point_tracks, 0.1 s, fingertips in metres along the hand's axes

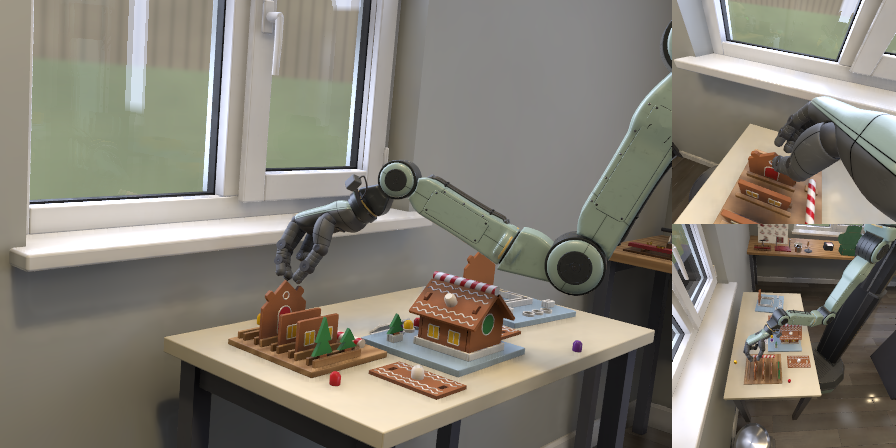R -80 88 1602, -43 89 -16, -71 -22 67, 16, tips 19 39 148, 31 73 150, 8 73 150, -13 49 80. Base. Camera 501, 8 -98 -17
0: (319.8, 212.9, 1.621)
1: (298.3, 272.8, 1.590)
2: (285.3, 267.8, 1.614)
3 thumb: (0.019, 0.039, 0.148)
4 index: (0.031, 0.073, 0.150)
5 middle: (0.008, 0.073, 0.150)
6 ring: (-0.013, 0.049, 0.080)
base: (0.000, 0.000, 0.000)

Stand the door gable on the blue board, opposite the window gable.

0: (318.3, 220.5, 1.621)
1: (296.4, 280.5, 1.590)
2: (283.5, 275.3, 1.614)
3 thumb: (0.019, 0.038, 0.149)
4 index: (0.031, 0.074, 0.150)
